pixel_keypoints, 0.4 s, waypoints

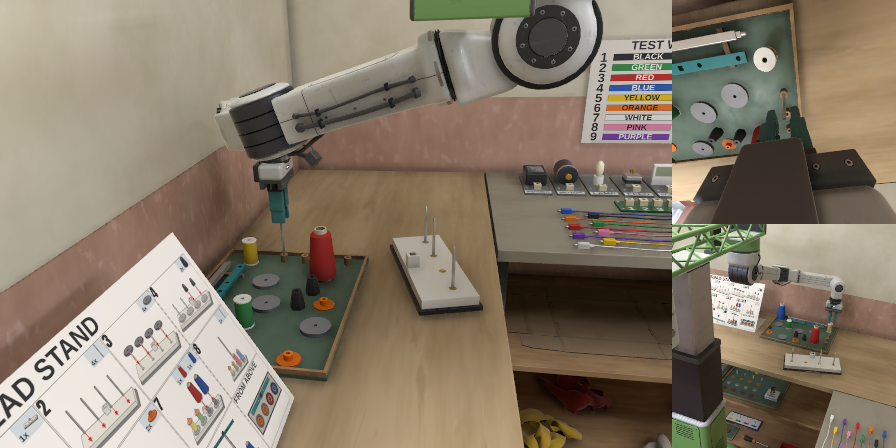R -120 -20 1199, 5 93 38, 17 -38 91, 20. Base. Camera 548, -4 -92 -38

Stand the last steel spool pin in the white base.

R440425510442509509447499509 B500500500
